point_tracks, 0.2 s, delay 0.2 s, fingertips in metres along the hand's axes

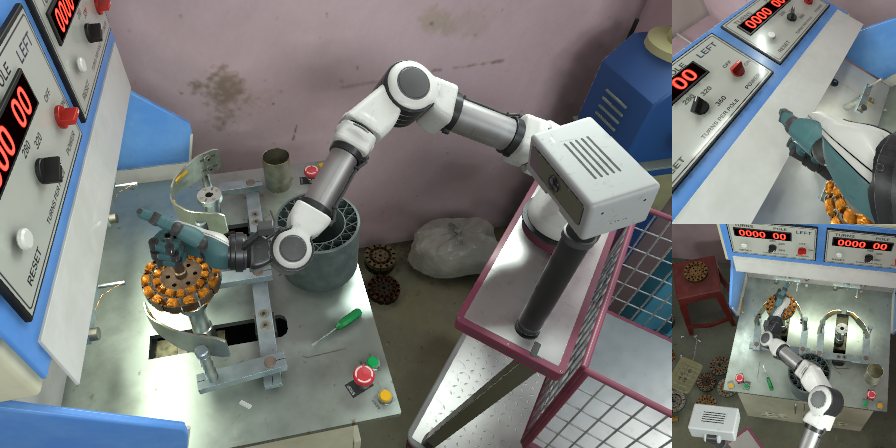R -298 60 726, -69 43 -58, -71 -58 40, 0, tips 56 99 79, 23 44 56, 5 44 51, -13 42 48. Camera 877, 0 -68 -73
0: (205.7, 228.0, 0.796)
1: (142.3, 266.8, 0.722)
2: (135.2, 258.6, 0.730)
3 thumb: (0.056, 0.099, 0.079)
4 index: (0.023, 0.044, 0.056)
5 middle: (0.005, 0.044, 0.051)
6 ring: (-0.013, 0.042, 0.048)

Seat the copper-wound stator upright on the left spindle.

0: (205.6, 232.1, 0.801)
1: (143.0, 272.3, 0.729)
2: (135.9, 264.2, 0.737)
3 thumb: (0.062, 0.097, 0.079)
4 index: (0.023, 0.046, 0.056)
5 middle: (0.005, 0.048, 0.052)
6 ring: (-0.013, 0.045, 0.046)
